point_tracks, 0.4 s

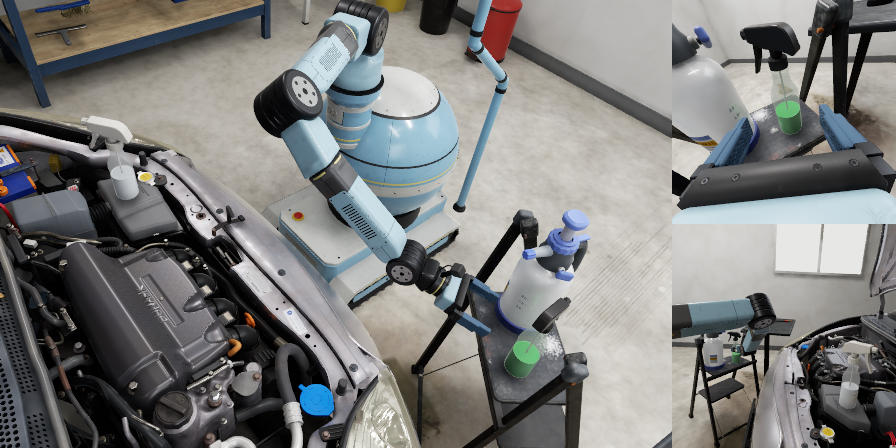R 352 207 1263, 85 53 2, -39 65 -66, 94. Camera 1721, 9 -68 -72
0: (443.1, 284.9, 1.260)
1: (491.5, 294.3, 1.301)
2: (481.5, 331.3, 1.225)

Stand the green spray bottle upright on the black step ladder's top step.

0: (442.6, 284.0, 1.259)
1: (491.0, 293.3, 1.300)
2: (481.1, 330.4, 1.224)
